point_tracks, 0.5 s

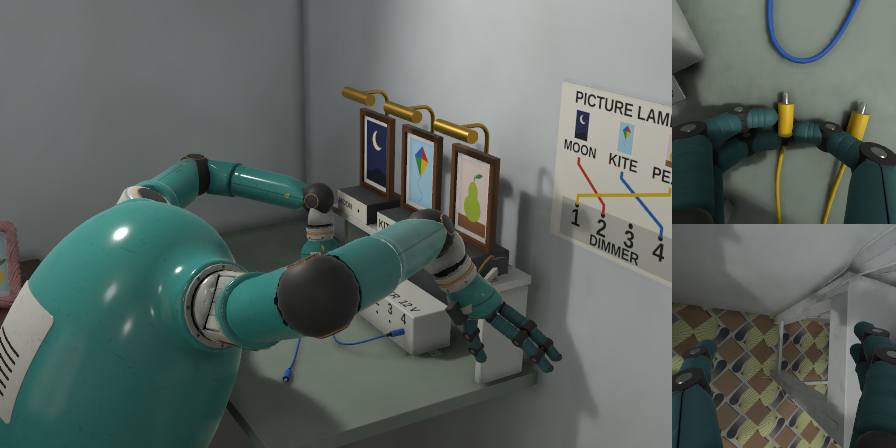R 263 197 1291, 57 78 26, 52 -9 -85, 126, tips 0 -75 146, 12 74 147, -12 74 147. L -24 177 1914, 6 99 15, -100 7 -4, 10, tips 0 16 129, 12 -13 131, -12 -9 129. Base. Camera 822, 0 -94 -34
0: (469.0, 293.9, 1.259)
1: (478.7, 353.3, 1.353)
2: (547.0, 356.8, 1.229)
3: (0.000, -0.075, 0.146)
4: (0.012, 0.074, 0.147)
5: (-0.012, 0.074, 0.147)
10: (320.4, 249.6, 1.896)
11: (317.2, 303.4, 1.914)
12: (330.8, 302.3, 1.915)
13: (0.000, 0.016, 0.129)
14: (0.012, -0.013, 0.131)
15: (-0.012, -0.009, 0.129)
base: (0.000, 0.000, 0.000)

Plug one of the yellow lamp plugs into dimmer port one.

0: (469.0, 293.8, 1.259)
1: (478.7, 353.3, 1.353)
2: (547.0, 356.7, 1.229)
10: (320.0, 250.6, 1.897)
11: (318.9, 304.2, 1.915)
12: (327.9, 303.5, 1.915)
13: (0.000, 0.002, 0.121)
14: (0.012, -0.002, 0.125)
15: (-0.012, 0.000, 0.124)
